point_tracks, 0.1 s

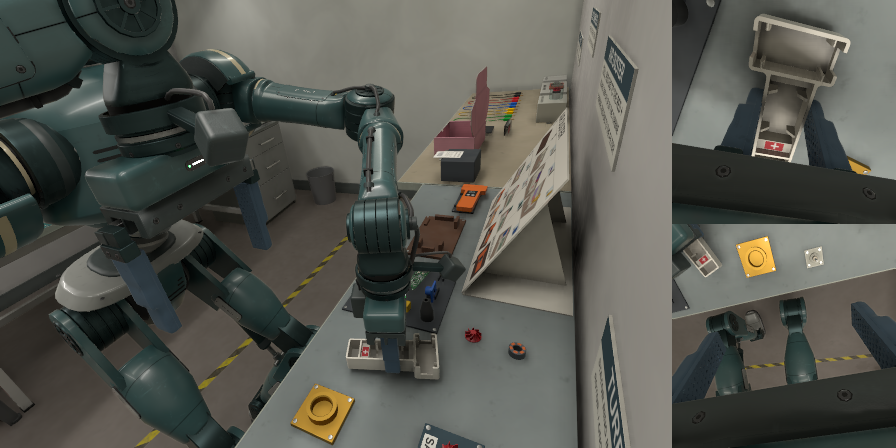R -108 44 328, 16 86 48, -47 49 -73, 110. L 82 182 511, 16 86 48, -18 50 -85, 36. Base. Camera 445, -16 -86 -48
0: (167.1, 144.2, 0.270)
1: (261.6, 234.0, 0.375)
2: (158.7, 319.6, 0.280)
10: (384.5, 284.5, 0.453)
11: (391.3, 366.2, 0.487)
12: (392.9, 334.8, 0.534)
base: (0.000, 0.000, 0.000)

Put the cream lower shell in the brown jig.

0: (166.9, 144.0, 0.270)
1: (261.4, 233.9, 0.375)
2: (158.5, 319.4, 0.280)
10: (384.0, 260.4, 0.442)
11: (391.3, 344.4, 0.478)
12: (392.3, 316.8, 0.521)
